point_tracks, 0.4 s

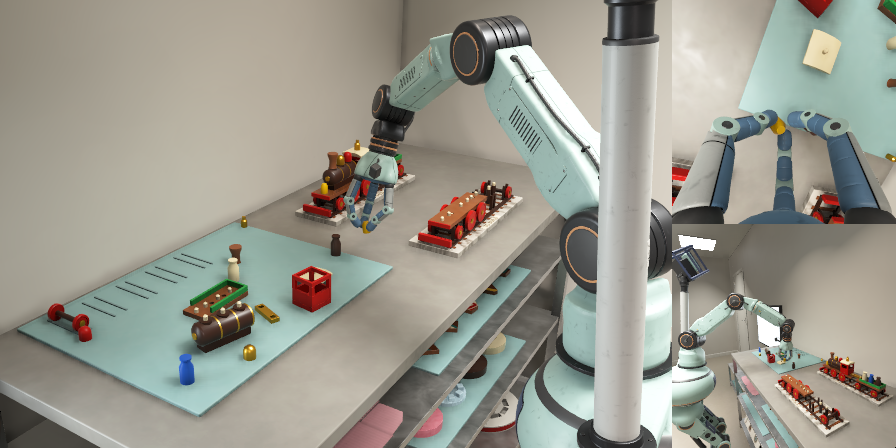R 58 -3 1510, -24 96 13, -78 -27 56, 16, tips 0 -17 146, 12 7 145, -15 9 147. Base. Camera 683, 1 -92 -39
0: (377.1, 166.2, 1.495)
1: (369.6, 223.8, 1.500)
2: (355.9, 219.2, 1.521)
3: (0.000, -0.017, 0.146)
4: (0.012, 0.007, 0.145)
5: (-0.015, 0.009, 0.147)
base: (0.000, 0.000, 0.000)

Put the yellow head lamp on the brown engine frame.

0: (418.7, 156.1, 1.537)
1: (405.2, 210.7, 1.546)
2: (396.9, 207.6, 1.558)
3: (0.000, -0.015, 0.145)
4: (0.011, 0.007, 0.145)
5: (-0.012, 0.006, 0.145)
